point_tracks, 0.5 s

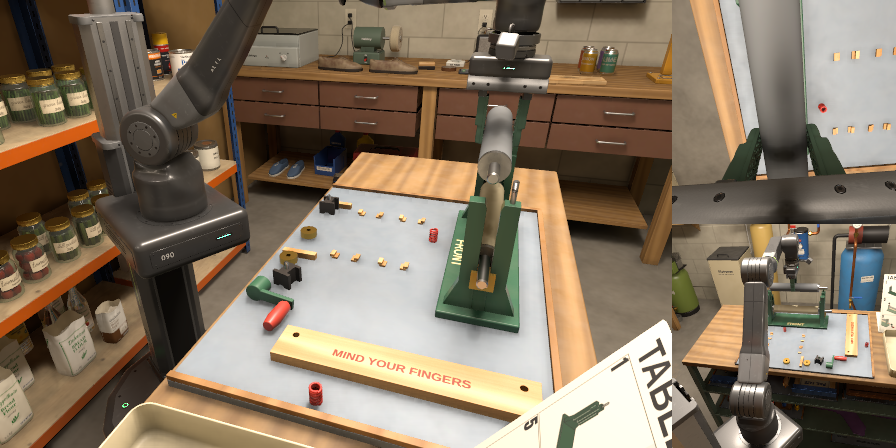R 254 -138 725, 1 88 47, -94 -15 29, 44. Base. Camera 468, -1 -88 -47
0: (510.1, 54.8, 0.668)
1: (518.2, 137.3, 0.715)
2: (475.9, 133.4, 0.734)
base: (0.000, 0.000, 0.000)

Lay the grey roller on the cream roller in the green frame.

0: (514.6, 66.0, 0.671)
1: (519.8, 147.0, 0.719)
2: (483.5, 143.7, 0.735)
